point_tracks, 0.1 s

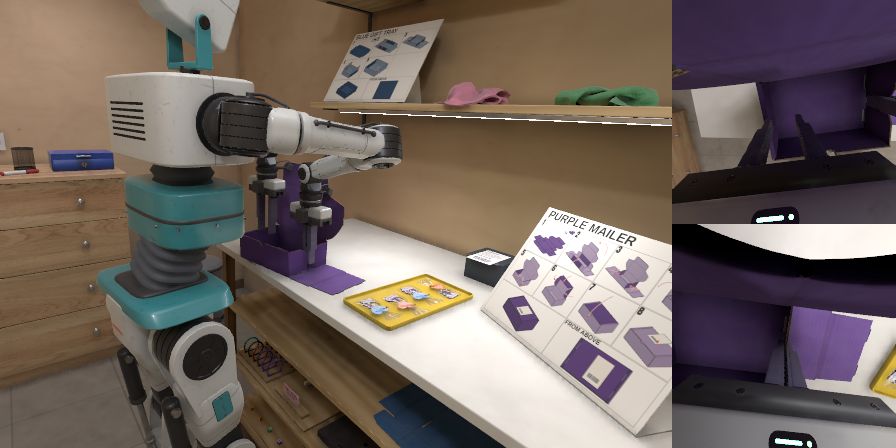R -80 105 1198, -4 96 27, 73 21 -65, 2. L -226 14 1307, -5 96 27, 74 22 -64, 42. Base. Camera 459, 5 -96 -26
0: (309.2, 219.4, 1.166)
1: (305.6, 257.1, 1.206)
2: (310.7, 259.1, 1.191)
10: (265.8, 191.1, 1.274)
11: (271.7, 229.4, 1.287)
12: (259.7, 225.0, 1.327)
base: (0.000, 0.000, 0.000)

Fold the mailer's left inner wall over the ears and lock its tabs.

0: (309.3, 220.4, 1.167)
1: (302.9, 256.9, 1.214)
2: (313.5, 261.1, 1.184)
10: (264.7, 188.5, 1.277)
11: (269.7, 226.5, 1.292)
12: (259.6, 223.0, 1.326)
